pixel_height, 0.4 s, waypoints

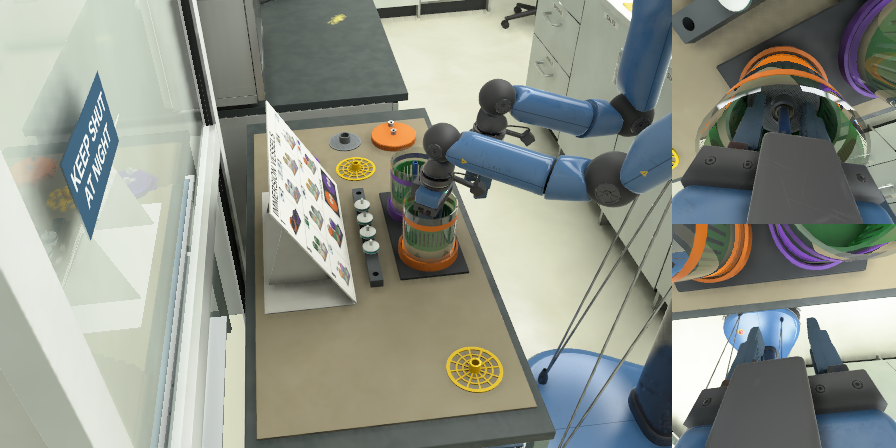R 273 913 1210, -11 99 0, -18 -2 98, 54. L 155 940 1101, -7 100 4, 48 0 88, 44. Base. Camera 1026, -3 64 77, 100 5 0

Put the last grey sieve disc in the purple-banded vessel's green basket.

R475184113500500500500 L428219103 B500500500
